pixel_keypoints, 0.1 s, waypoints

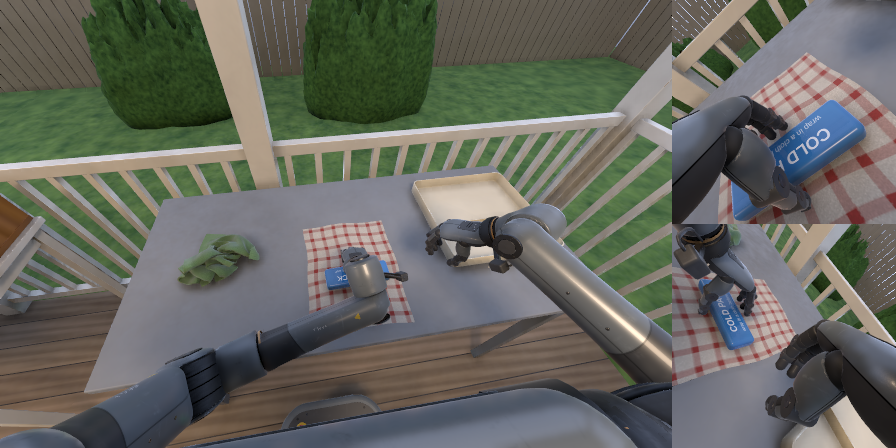R 271 79 630, 0 64 77, -68 -56 47, 34, tips 17 22 123, 26 72 124, 6 72 124, -15 72 121. L 66 145 721, 2 64 77, 13 76 -64, 82, tips 17 0 124, 28 -100 126, 6 -98 125, -17 -97 121. Base. Head -8 50. Camera 1477, 0 -64 -77

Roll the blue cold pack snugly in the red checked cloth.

R622500498615556496593534502t500500500i500501500m500500500r500500500 L524538500525598496518548504t500503500i500503499m500502500r500501500 B500500500 E503500
